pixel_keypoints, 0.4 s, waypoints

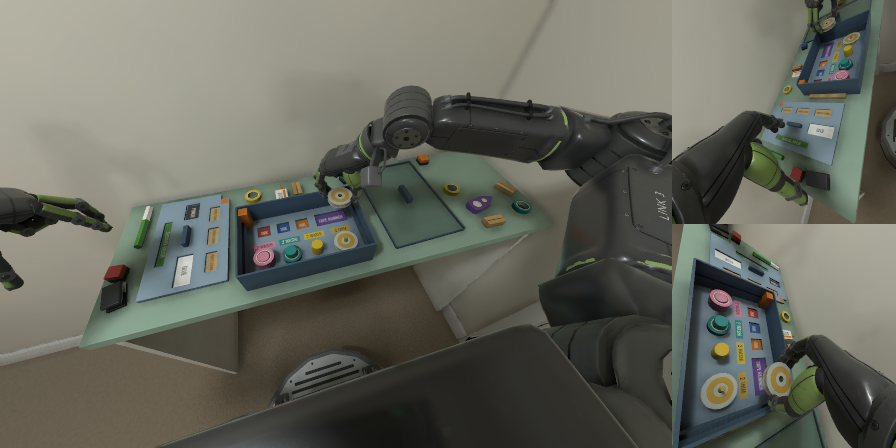R 7 -66 502, 4 53 85, -92 -30 23, 48, tips 14 13 124, 24 76 125, 6 77 125, -10 42 57, -22 41 52. L -423 40 344, 0 62 78, -48 69 -54, 96, tips 15 12 123, 24 -105 124, 6 -106 125, -10 -40 66, -21 -39 60. Base. Head -15 52. Camera 1262, 0 -62 -79

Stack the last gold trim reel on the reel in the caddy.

R511446458523505474498498459t501516498i499492499m500493498r499502499l501500500 L132453497t500500500i500500500m500500500r500500500l500500500 B500500500
